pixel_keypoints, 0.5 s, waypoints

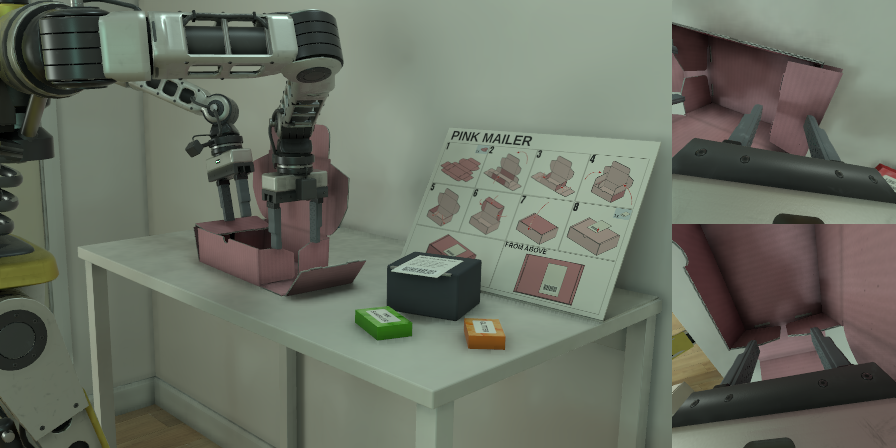R -72 27 1379, 0 98 21, 80 -13 58, 72. L -198 -22 1537, 16 99 -2, -58 11 80, 59. Base. Camera 1172, 0 -98 -19

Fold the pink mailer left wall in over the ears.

R457435501435539499480528502 L392398503397488491405485514 B500500500
